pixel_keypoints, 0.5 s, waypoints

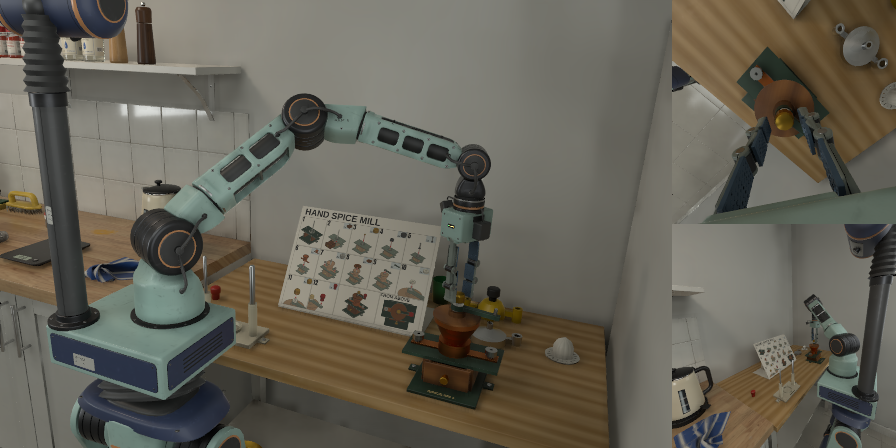R 269 142 1218, -3 95 30, 80 -15 58, 44. Base. Camera 706, 3 -96 -29

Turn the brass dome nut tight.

R627520501618600511624596492 B500500500
